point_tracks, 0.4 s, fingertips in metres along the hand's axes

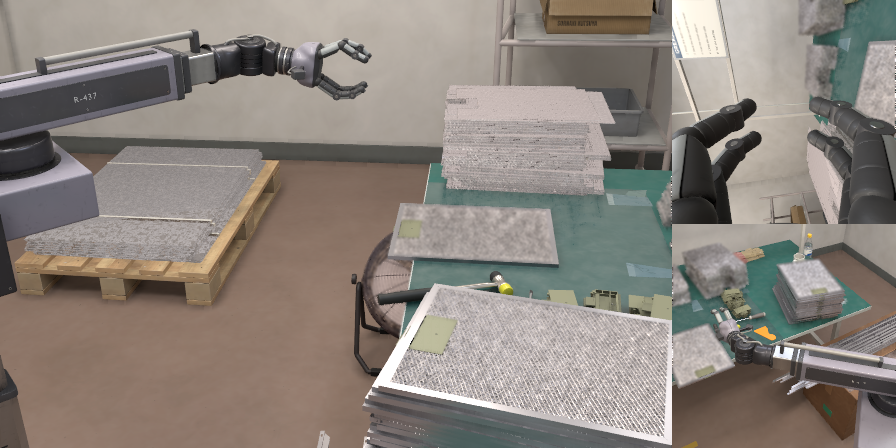R 55 -323 1767, 98 17 -10, -10 89 45, 49, tips 18 -33 146, 18 32 147, -18 32 147, -18 -32 147. Camera 872, -3 -90 -43
0: (305.6, 63.1, 1.779)
1: (362.6, 55.6, 1.751)
2: (358.8, 86.9, 1.782)
3 thumb: (0.018, -0.033, 0.146)
4 index: (0.018, 0.032, 0.147)
5 middle: (-0.018, 0.032, 0.147)
6 ring: (-0.018, -0.032, 0.147)

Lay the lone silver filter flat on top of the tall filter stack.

0: (306.1, 75.2, 1.790)
1: (362.8, 67.7, 1.762)
2: (359.0, 98.8, 1.793)
